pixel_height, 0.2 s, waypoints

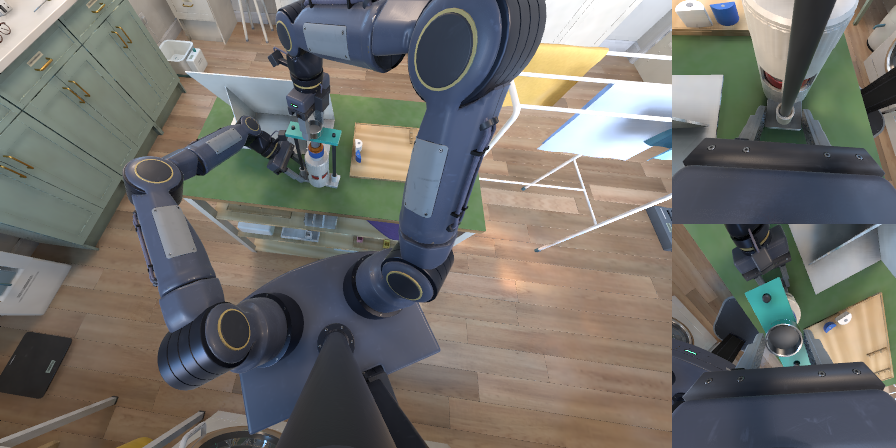R -61 456 470, 0 100 0, 51 0 86, 56. L -120 681 484, 69 70 -17, -24 0 -97, 51. Base. Camera 699, 0 92 38, 100 0 0

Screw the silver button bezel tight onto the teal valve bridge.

R312126243500500500511 L302172016500500500490 B500500500
